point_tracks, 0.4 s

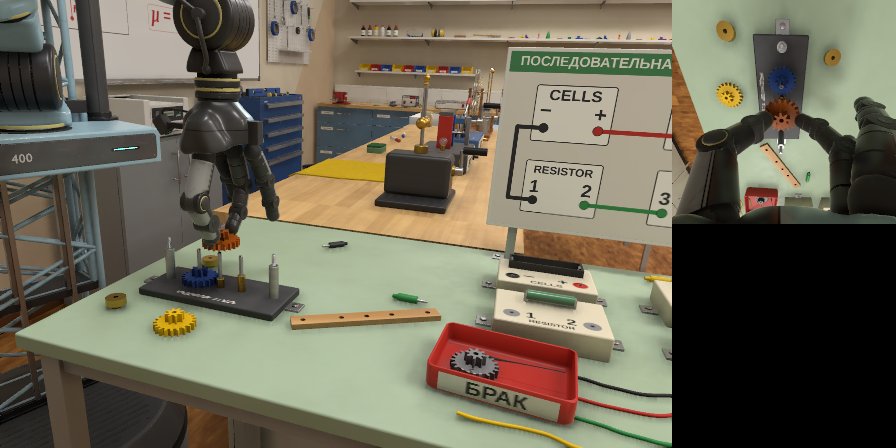R -165 0 724, -4 95 30, 36 -27 89, 29, tips 0 -27 176, 30 99 175, 0 25 178, -30 98 175. Camera 1148, 3 -96 -29
0: (218.4, 140.1, 0.688)
1: (211.3, 227.8, 0.702)
2: (230.4, 218.8, 0.746)
3: (0.000, -0.027, 0.176)
4: (0.030, 0.099, 0.175)
5: (0.000, 0.025, 0.178)
6: (-0.030, 0.098, 0.175)

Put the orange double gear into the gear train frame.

0: (216.7, 142.5, 0.687)
1: (212.6, 228.8, 0.708)
2: (225.4, 222.4, 0.738)
3: (0.000, -0.022, 0.174)
5: (0.000, 0.016, 0.176)
6: (-0.030, 0.094, 0.176)
